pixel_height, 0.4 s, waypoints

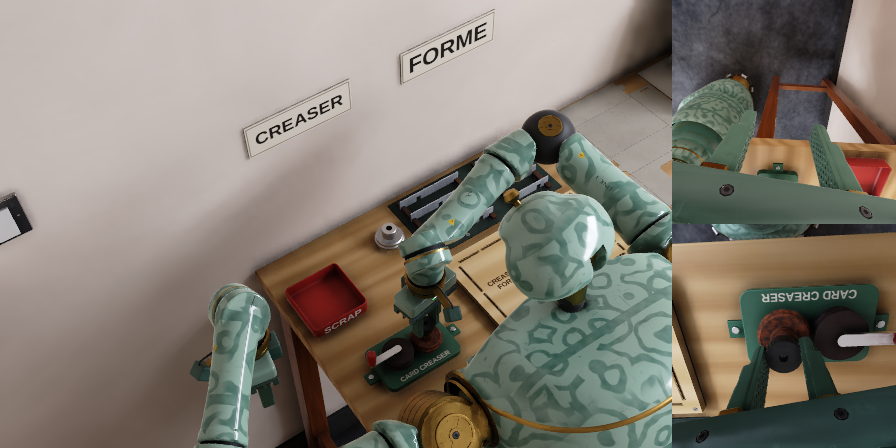R 52 1435 965, 0 100 0, -74 0 -68, 30. L -226 1338 794, 2 100 1, -38 0 92, 53. Base. Camera 1513, -6 76 64, 100 8 0

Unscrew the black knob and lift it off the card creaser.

R425322079500487500512 L260384175 B500500500
